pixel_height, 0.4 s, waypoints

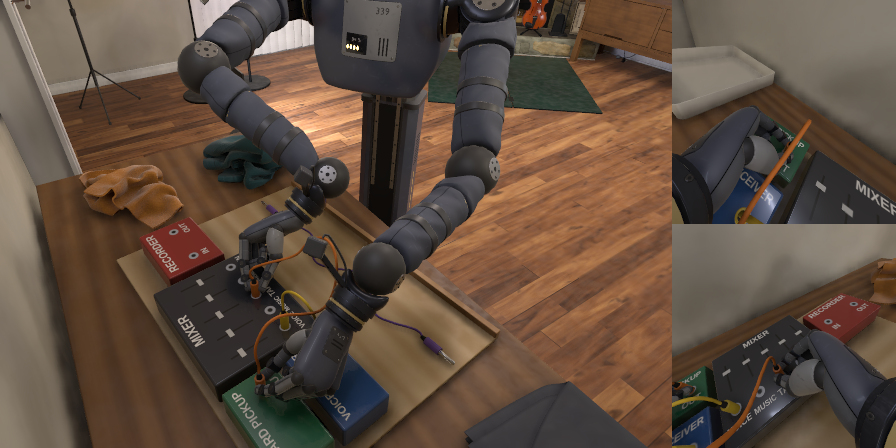R -134 564 549, -9 67 -74, -98 7 19, 0, tips 15 37 124, 17 58 126, 6 45 63, -10 43 56, -22 41 51. L -96 563 360, -75 66 3, 1 -3 100, 0, tips 13 -35 124, 17 -56 125, 7 -45 63, -11 -43 56, -22 -41 51. Base. Camera 639, 0 62 78, 100 0 0

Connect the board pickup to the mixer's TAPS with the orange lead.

R254282077502500499500t505537481i506463479m500500500r500499499l501499501 L263380079502500498499t508465482i506532482m500500500r500500500l500500500 B500500500
